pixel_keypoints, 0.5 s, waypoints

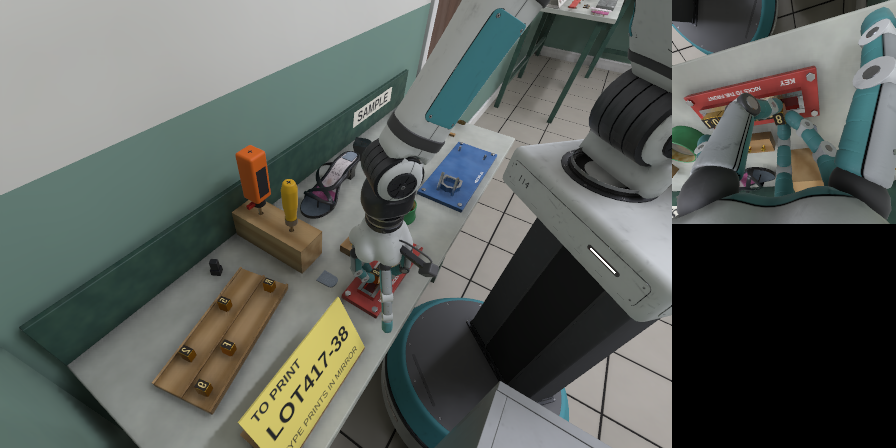R 74 96 648, 0 68 73, -98 -16 14, 13, tips 0 -17 147, 104 -34 136, 6 7 146, -10 15 147, -104 -33 136. Base. Camera 1379, 4 -71 -71

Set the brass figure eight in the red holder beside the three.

R544512502543575503532572500t500503499i500500500m499501500r501496498l500500500 B500500500
